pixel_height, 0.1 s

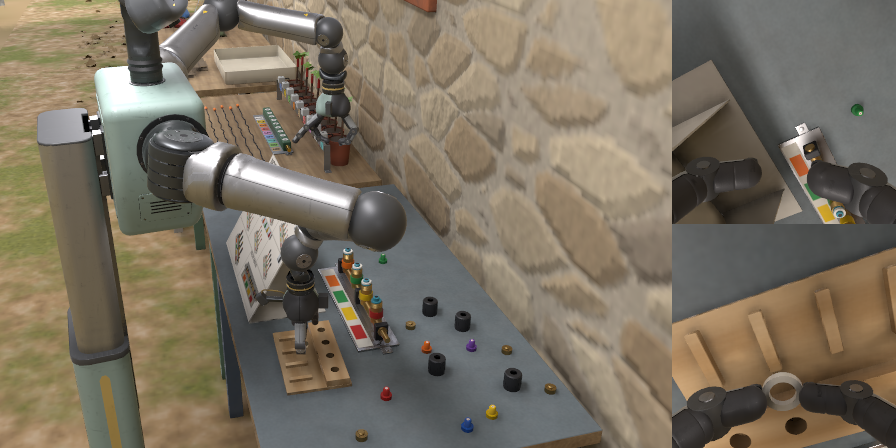R -76 949 1291, 0 100 3, 3 -3 100, 17, tips 0 -19 129, 23 84 142, 0 16 130, -23 87 141. L -8 697 1858, 0 100 0, 96 0 -27, 24, tips 0 22 129, 23 -102 129, 0 -20 130, -23 -102 129. Base. Camera 1006, 0 45 89, 100 0 0

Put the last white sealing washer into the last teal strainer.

R316328080499512500485t500503499i500497501m500496498r500496502 L333143309500500500499t500500499i500500500m500500500r500500500
